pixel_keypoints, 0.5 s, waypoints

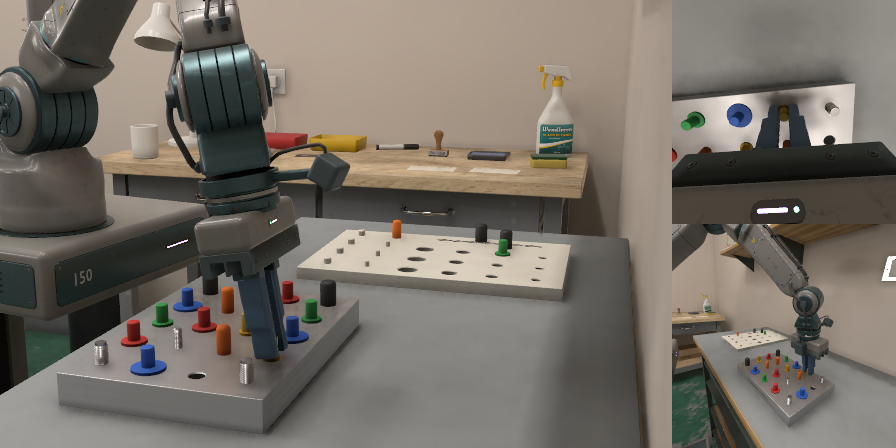R -59 104 770, 17 97 15, -31 20 -93, 10. Camera 315, 0 -98 -22

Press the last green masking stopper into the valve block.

R409460499444644511422671486
